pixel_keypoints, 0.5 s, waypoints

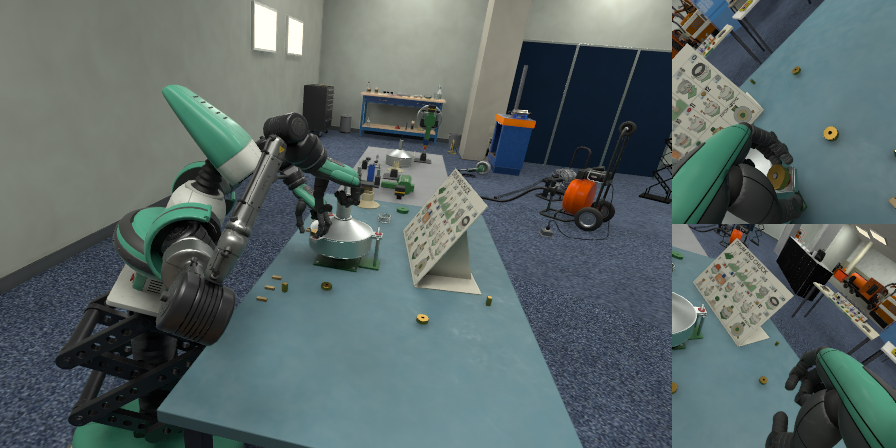R 6 -27 834, 2 86 51, 91 -23 35, 15, tips 17 26 106, 17 68 107, 7 43 74, -10 40 66, -21 39 59. L -76 21 1179, -8 92 37, -93 -20 30, 39, tips 15 -22 124, 24 -72 125, 6 -78 126, -10 -40 66, -22 -39 59. Base. Camera 598, 8 -93 -37

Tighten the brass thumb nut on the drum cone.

R500398500492482498510476501t500500500i500500500m500500500r500500500l500500500 L468450509459504508474509510t499500500i500500500m500511498r500500500l500500500 B500500500
